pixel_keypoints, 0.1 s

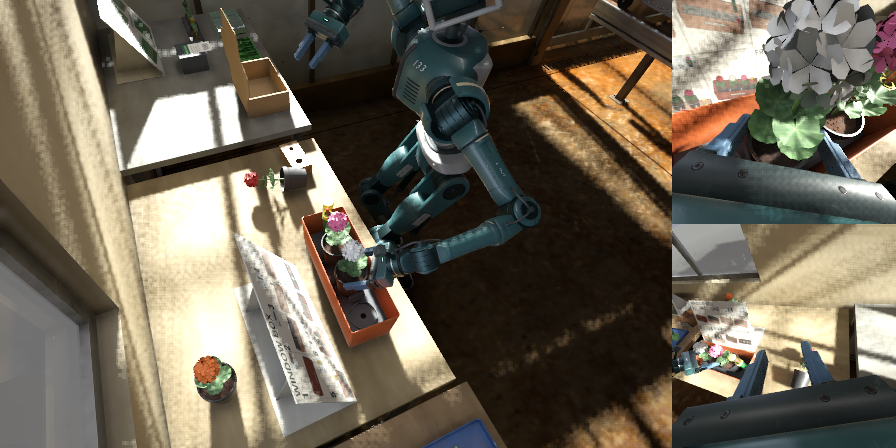R -81 -444 1057, -59 81 5, -74 -56 38, 46. L 44 125 1060, -82 20 54, 21 -77 60, 89. Base. Camera 1045, 5 -60 -80

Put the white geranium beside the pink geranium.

R495198500 L554558501519541503511597498 B500500500
